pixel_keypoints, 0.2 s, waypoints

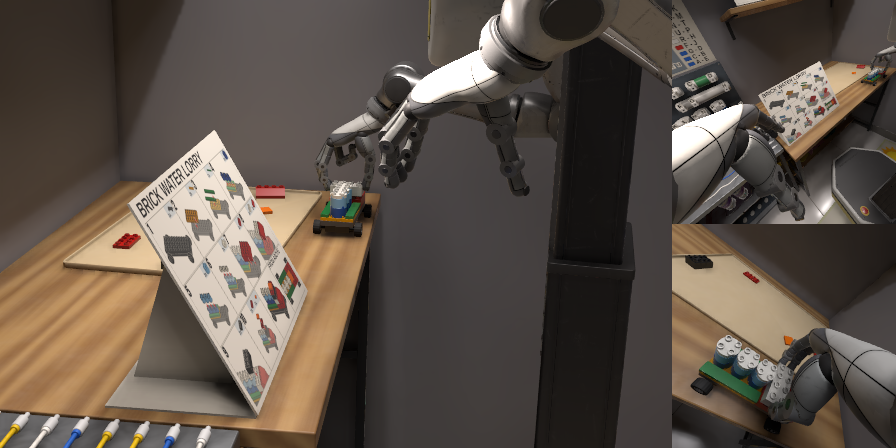R 22 -82 1942, -1 96 28, -98 -6 17, 57, tips 13 14 134, 26 87 135, 7 87 135, -11 46 60. L 123 -51 957, 13 81 57, 90 14 -42, 104, tips 9 10 133, 25 -112 135, 6 -113 135, -11 -113 131. Base. Camera 578, 2 -95 -30

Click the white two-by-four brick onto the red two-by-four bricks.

R511351500525439501494437500t502540490i497479496m499481495r500499500 L615258500i500500500 B500500500
